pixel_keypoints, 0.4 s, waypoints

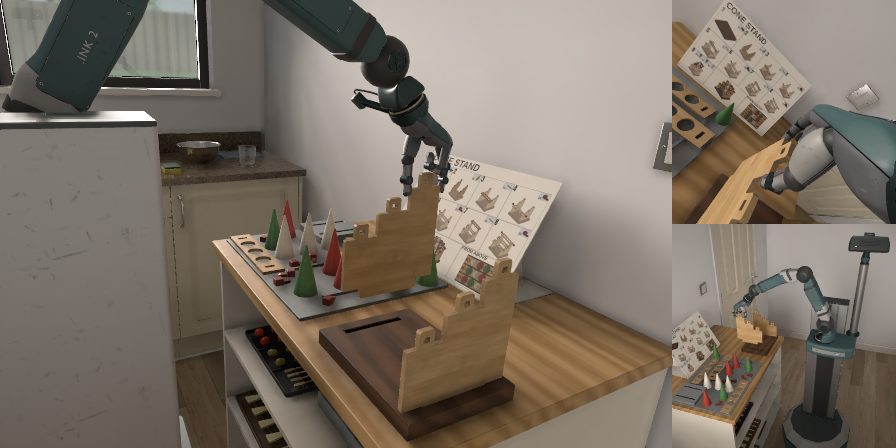R 160 -67 856, -4 95 30, 89 -11 45, 39, tips 15 9 125, 15 81 125, 6 45 62. Base. Camera 473, 4 -95 -31

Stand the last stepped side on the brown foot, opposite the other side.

R579382499562484503583481495t502533494i504468493m500500500 B500500500
